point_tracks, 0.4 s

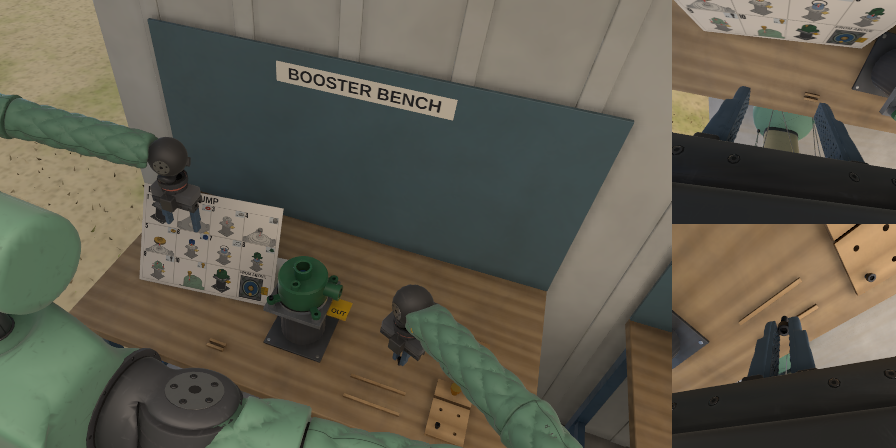R 155 321 1250, -4 71 70, 73 50 -46, 12. L -388 -4 1320, -4 71 70, 94 27 -22, 68. Base. Camera 1997, 4 -71 -70
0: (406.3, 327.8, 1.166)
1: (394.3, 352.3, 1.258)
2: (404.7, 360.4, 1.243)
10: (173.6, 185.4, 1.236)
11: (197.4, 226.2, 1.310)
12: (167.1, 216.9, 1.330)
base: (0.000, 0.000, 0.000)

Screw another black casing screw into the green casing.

0: (373.7, 297.8, 1.151)
1: (365.0, 327.5, 1.237)
2: (373.1, 330.0, 1.233)
10: (173.5, 185.4, 1.236)
11: (197.3, 226.2, 1.310)
12: (167.0, 216.9, 1.330)
